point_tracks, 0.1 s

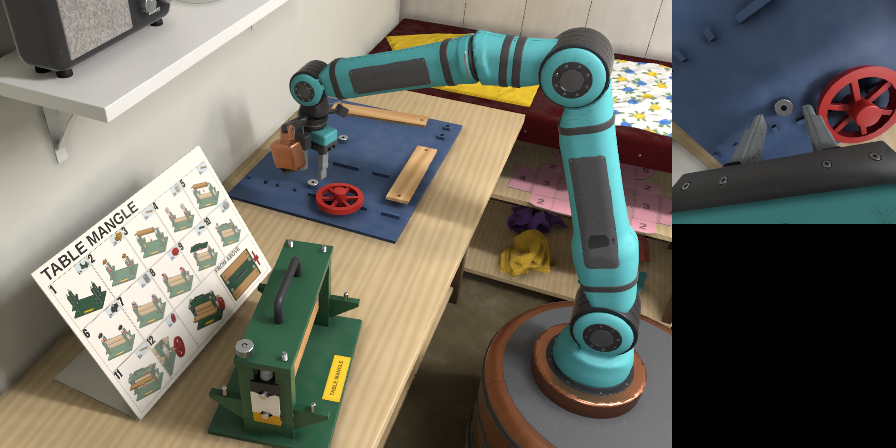R -55 -131 1599, -2 79 61, 78 39 -49, 48. Base. Camera 934, 1 -79 -61
0: (311.9, 124.3, 1.526)
1: (301.3, 163.6, 1.616)
2: (322.8, 173.5, 1.583)
base: (0.000, 0.000, 0.000)

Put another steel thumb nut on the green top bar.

0: (311.7, 134.1, 1.541)
1: (301.2, 172.4, 1.631)
2: (322.4, 182.5, 1.598)
